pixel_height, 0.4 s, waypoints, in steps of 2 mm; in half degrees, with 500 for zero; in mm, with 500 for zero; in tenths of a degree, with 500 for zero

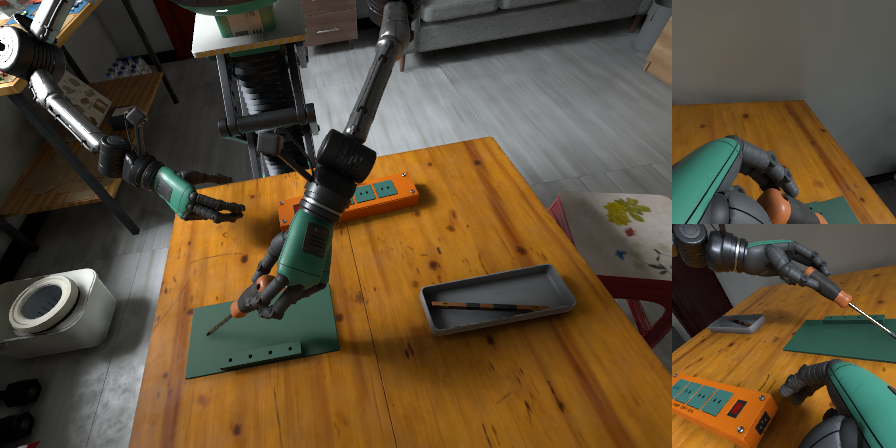R -260 472 488, 76 55 34, 40 2 -91, 84, tips 15 -3 124, 24 96 125, 6 96 125, -10 40 66, -21 39 60. L -154 423 242, -71 70 -8, -12 0 99, 25, tips 16 -27 125, 24 -66 125, 6 -69 126, -10 -40 63, -21 -39 58. Base. Camera 1237, -8 77 64, 99 10 0

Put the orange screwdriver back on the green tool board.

R230194383500500500499t500500500i500501500m500500500r500500500l500500499 L266294398501500496485t501492498i499501499m500506498r500499496l500499496
